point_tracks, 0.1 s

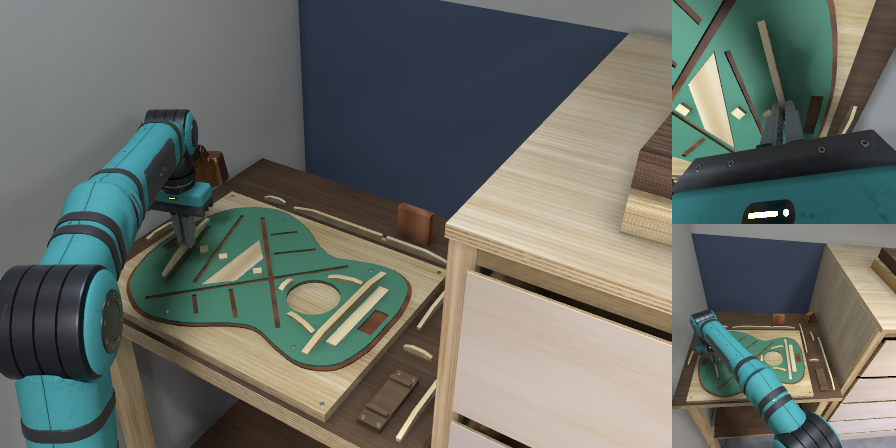R -284 30 1381, 2 83 55, -96 -14 24, 6. Camera 822, -2 -83 -56
0: (176.7, 184.3, 1.314)
1: (191.5, 239.7, 1.377)
2: (179.2, 237.7, 1.384)

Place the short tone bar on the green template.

0: (176.6, 186.3, 1.315)
1: (190.0, 241.3, 1.380)
2: (180.4, 239.7, 1.385)
